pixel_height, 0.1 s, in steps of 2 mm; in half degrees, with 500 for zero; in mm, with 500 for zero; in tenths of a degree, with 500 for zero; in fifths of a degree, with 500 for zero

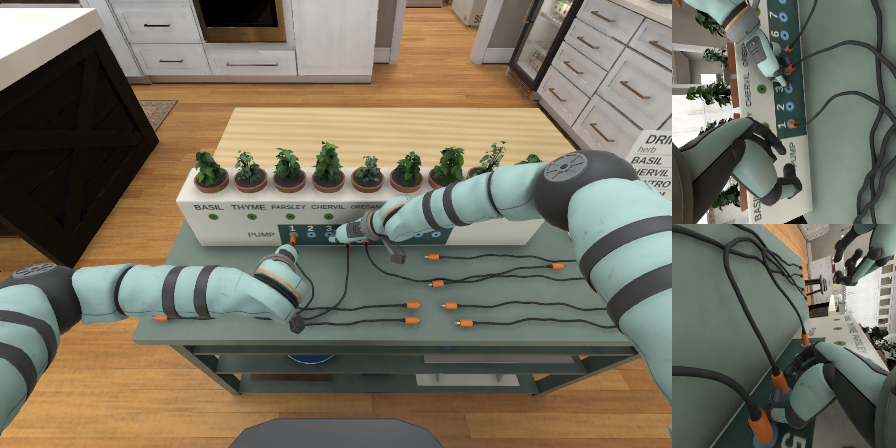R 26 586 453, -4 86 52, -100 0 -7, 11, tips 16 23 90, 14 57 92, 6 37 55. L -133 514 326, -57 77 29, -45 0 -89, 8, tips 14 -25 90, 15 -54 91, 5 -37 62. Base. Head 0 45. Camera 1410, 0 76 65, 100 0 0

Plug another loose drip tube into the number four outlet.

R346240410501506500502t499499501i500500500m500500505 L270265448t500500500i500501500m500500500 B500500500
